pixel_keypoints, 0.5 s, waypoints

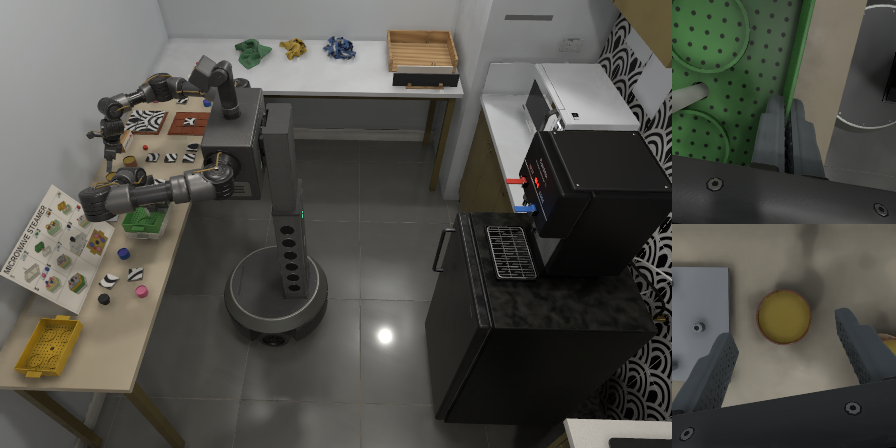R -1026 -273 2109, -36 68 64, -25 -73 63, 76. L -731 -56 1961, 2 40 92, 100 4 -3, 3. Base. Camera 1522, 0 -65 -76

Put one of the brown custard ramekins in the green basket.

R277382504 L315455493331475493321474493
